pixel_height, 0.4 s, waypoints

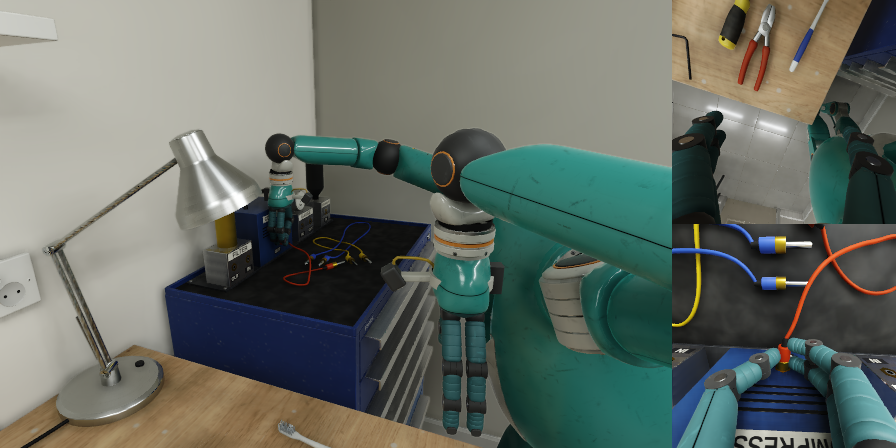R -146 360 1034, -3 100 1, -30 1 -95, 6, tips 0 -12 145, 12 11 146, -12 11 147. L 128 304 406, 0 100 0, 13 0 99, 126, tips 0 75 145, 12 -74 147, -12 -74 147. Base. Camera 418, -1 30 95, 100 2 0

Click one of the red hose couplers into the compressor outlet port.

R282237059500501501494t500524487i500482491m500479490 L450370114500500500500 B500500500
